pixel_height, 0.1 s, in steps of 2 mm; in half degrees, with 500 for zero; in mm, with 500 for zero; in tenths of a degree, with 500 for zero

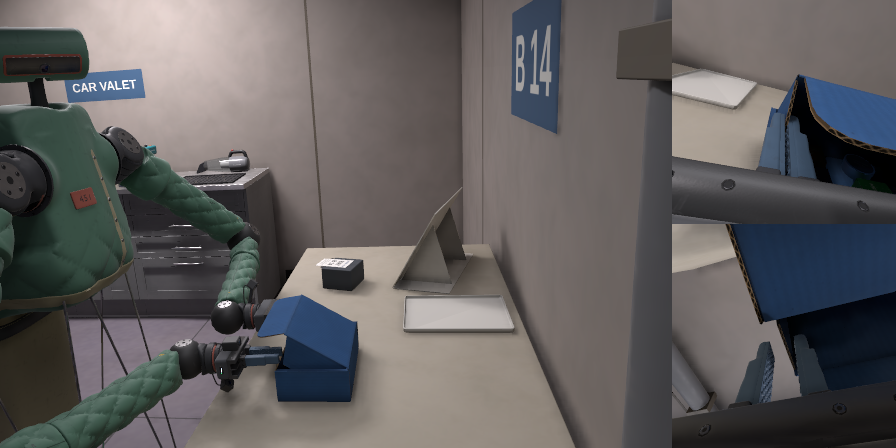R -174 586 1127, 99 -5 -12, 12 -2 99, 22. L -122 586 1353, 99 -5 -10, -10 -2 -99, 2. Base. Camera 1497, -2 25 97, 100 7 0

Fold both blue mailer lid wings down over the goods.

R269359462500499521505 L303312455500500500498
